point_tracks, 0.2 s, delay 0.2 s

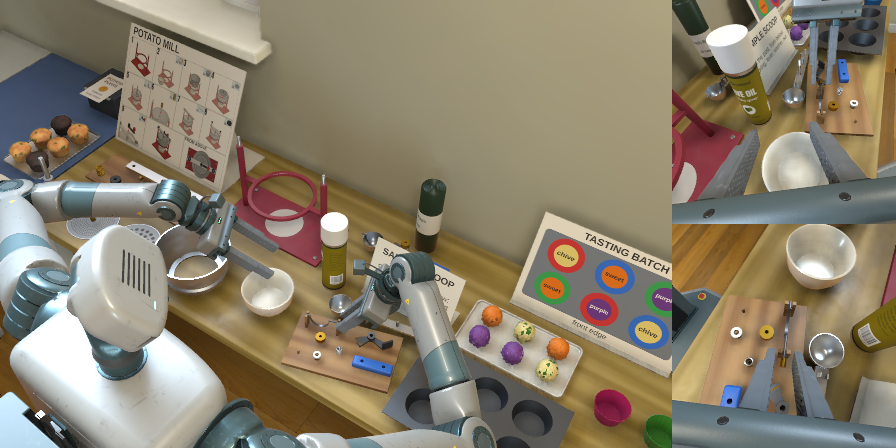R 21 216 1530, -50 48 72, 30 -69 66, 23. L -149 80 1550, 76 50 42, -9 72 -69, 68. Base. Camera 1317, 1 -69 -72
0: (373.2, 298.5, 1.443)
1: (341.4, 327.8, 1.516)
2: (347.1, 312.8, 1.544)
10: (224.6, 232.4, 1.499)
11: (265.5, 273.6, 1.520)
12: (271.6, 244.3, 1.580)
base: (0.000, 0.000, 0.000)

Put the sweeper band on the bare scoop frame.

0: (373.2, 298.3, 1.443)
1: (343.0, 323.6, 1.523)
2: (345.6, 316.6, 1.537)
10: (224.6, 232.4, 1.499)
11: (265.5, 273.6, 1.520)
12: (271.5, 244.3, 1.580)
